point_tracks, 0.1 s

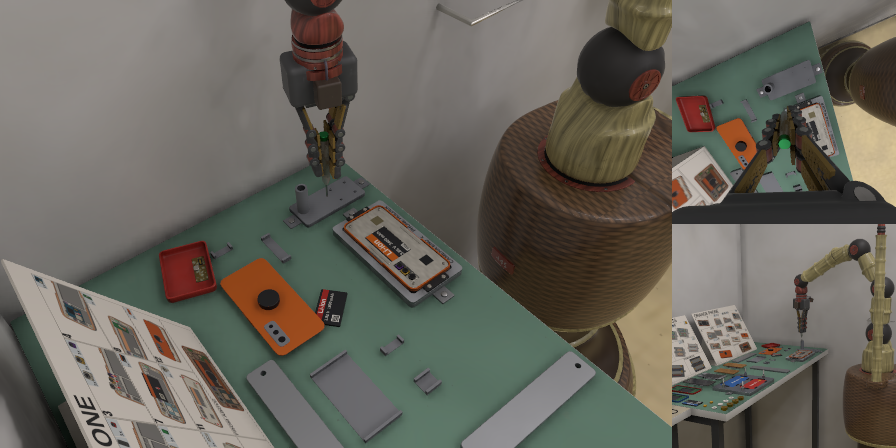R -16 -92 894, 4 69 73, 95 -25 19, 10. Base. Camera 1567, -4 -69 -72
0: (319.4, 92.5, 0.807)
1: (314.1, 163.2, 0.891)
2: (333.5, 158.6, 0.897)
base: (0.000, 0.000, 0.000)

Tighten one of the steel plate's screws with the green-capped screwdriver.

0: (332.1, 99.6, 0.802)
1: (331.2, 171.4, 0.884)
2: (340.4, 164.5, 0.893)
